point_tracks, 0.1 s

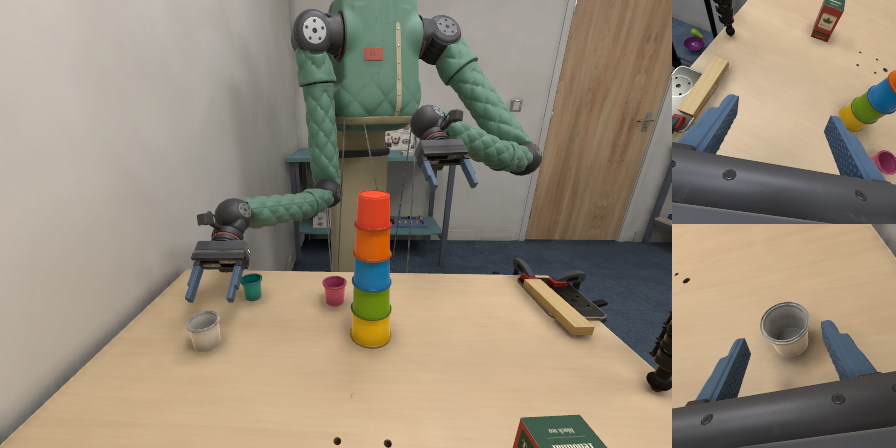R -252 143 616, -1 78 -62, -100 1 3, 71. L 270 -94 703, 14 84 -52, -99 7 -14, 86. Camera 426, -2 -94 -35
0: (224.1, 245.0, 0.691)
1: (232.3, 294.2, 0.614)
2: (187.5, 294.3, 0.617)
10: (436.3, 145.0, 0.766)
11: (430.6, 183.2, 0.696)
12: (473.8, 180.7, 0.710)

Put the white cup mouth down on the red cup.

0: (221.9, 261.9, 0.677)
1: (229.2, 314.4, 0.601)
2: (185.0, 314.4, 0.604)
10: (436.3, 145.1, 0.766)
11: (430.6, 183.4, 0.696)
12: (473.9, 180.9, 0.710)
